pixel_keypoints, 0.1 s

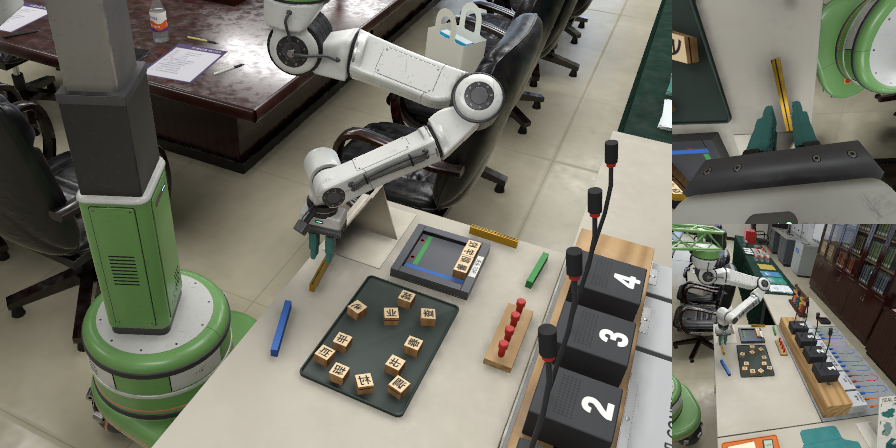R -30 68 1530, -3 79 61, -95 -21 24, 25. Base. Camera 1042, 3 -80 -61

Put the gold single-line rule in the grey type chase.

R487481500 B500500500
